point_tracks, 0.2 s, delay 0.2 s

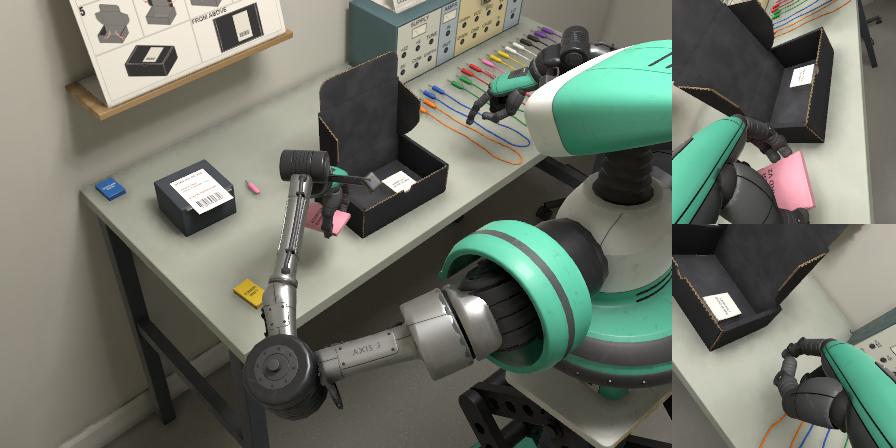R 337 -202 1502, 1 73 68, -90 -30 33, 0, tips 33 78 94, 29 109 121, 5 40 64, -10 37 59, -22 37 54. L -4 -11 1323, 1 73 68, -27 66 -70, 54, tips 14 -11 124, 23 -79 125, 6 -82 125, -10 -42 56, -22 -41 51. Base. Camera 1862, 0 -73 -68
0: (509.3, 72.7, 1.420)
1: (505.1, 125.0, 1.499)
2: (495.6, 122.5, 1.506)
3: (0.033, 0.078, 0.094)
4: (0.029, 0.109, 0.121)
5: (0.005, 0.040, 0.064)
6: (-0.010, 0.037, 0.059)
7: (-0.022, 0.037, 0.054)
10: (332.4, 164.2, 1.241)
11: (327.3, 230.6, 1.297)
12: (338.5, 203.6, 1.349)
13: (0.014, -0.011, 0.124)
14: (0.023, -0.079, 0.125)
15: (0.006, -0.082, 0.125)
16: (-0.010, -0.042, 0.056)
17: (-0.022, -0.041, 0.051)
base: (0.000, 0.000, 0.000)

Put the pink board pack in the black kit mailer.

0: (509.3, 72.6, 1.420)
1: (505.1, 125.0, 1.499)
2: (495.6, 122.5, 1.506)
4: (0.029, 0.110, 0.121)
5: (0.005, 0.041, 0.064)
7: (-0.022, 0.037, 0.055)
10: (352.9, 151.2, 1.269)
11: (353.0, 214.3, 1.330)
12: (351.3, 192.6, 1.373)
13: (0.015, -0.024, 0.123)
14: (0.023, -0.071, 0.125)
15: (0.006, -0.076, 0.124)
16: (-0.011, -0.042, 0.056)
17: (-0.021, -0.041, 0.051)
